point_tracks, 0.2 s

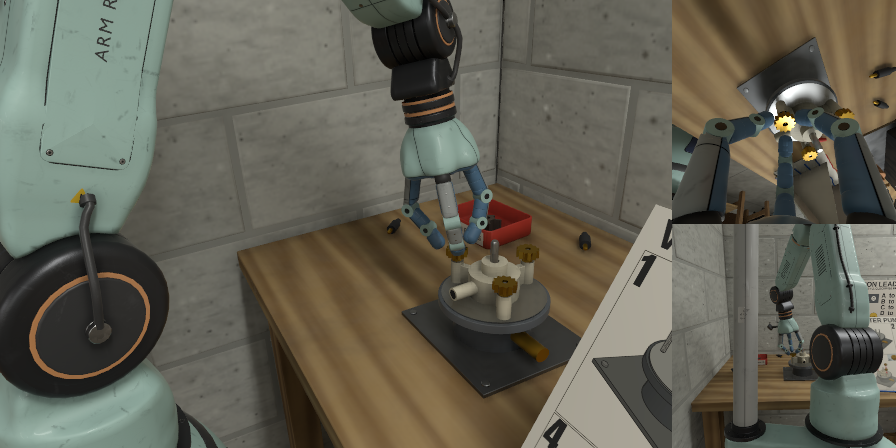R 147 19 644, 24 93 29, 76 0 -65, 28, tips 0 -22 146, 21 11 147, -17 12 145. Base. Camera 421, -9 -90 -42
0: (435.1, 144.6, 0.609)
1: (435.8, 237.7, 0.659)
2: (470.9, 238.6, 0.628)
3: (0.000, -0.022, 0.146)
4: (0.021, 0.011, 0.147)
5: (-0.017, 0.012, 0.145)
base: (0.000, 0.000, 0.000)

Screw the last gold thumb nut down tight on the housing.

0: (436.2, 144.6, 0.609)
1: (432.7, 241.5, 0.650)
2: (474.5, 234.9, 0.638)
3: (0.000, -0.023, 0.146)
4: (0.021, 0.013, 0.147)
5: (-0.020, 0.012, 0.146)
